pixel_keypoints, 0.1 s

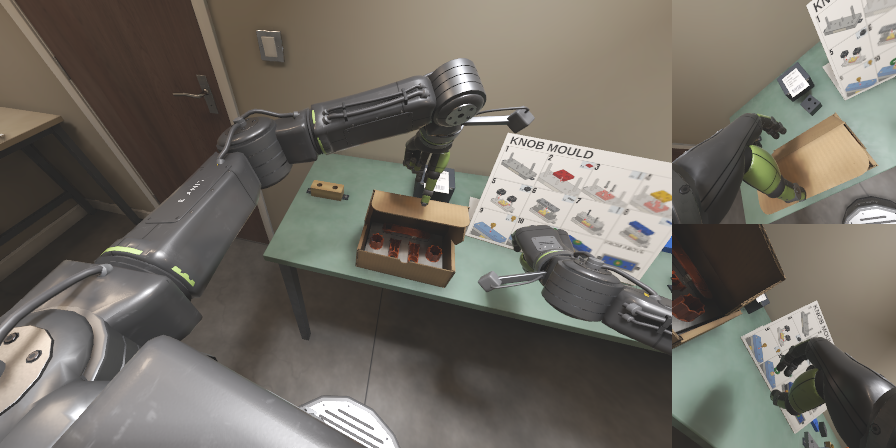R 408 71 544, 45 39 80, 7 -91 41, 28, tips 15 25 125, 23 68 125, 6 68 126, -10 40 66, -21 39 59. L 189 -78 539, -5 80 60, -23 58 -78, 86, tips 15 4 125, 24 -97 125, 6 -98 126, -10 -40 66, -22 -40 59. Base. Head 24 48. Camera 1422, 0 -67 -75

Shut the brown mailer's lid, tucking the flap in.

R685517515693560492683534498t500500500i500500500m500500500r500500500l500500500 L601372526586472525585437521t500500500i500500500m500500500r500500500l500500500 B500500500 E500500
